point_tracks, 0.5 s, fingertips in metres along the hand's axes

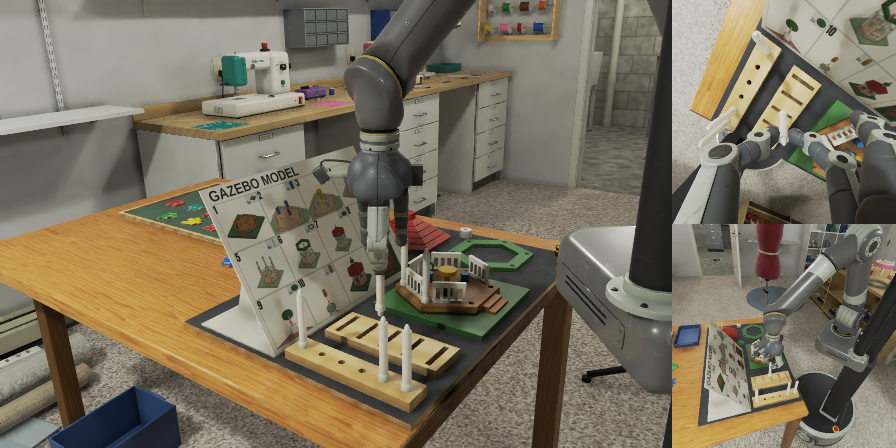R 71 52 921, 3 94 34, 14 -34 93, 8, tips 0 -17 175, 30 94 176, 0 14 178, -30 95 176. Base. Camera 527, -4 -94 -33
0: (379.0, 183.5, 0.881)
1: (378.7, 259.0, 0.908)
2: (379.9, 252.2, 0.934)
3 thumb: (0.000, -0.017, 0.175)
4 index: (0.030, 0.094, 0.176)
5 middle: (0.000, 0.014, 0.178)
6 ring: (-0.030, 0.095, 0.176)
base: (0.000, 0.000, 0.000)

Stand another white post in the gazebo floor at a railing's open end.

0: (441.5, 157.0, 0.920)
1: (440.1, 229.2, 0.951)
2: (439.7, 225.0, 0.970)
3 thumb: (0.000, -0.011, 0.173)
5 middle: (0.000, 0.004, 0.174)
6 ring: (-0.030, 0.094, 0.176)
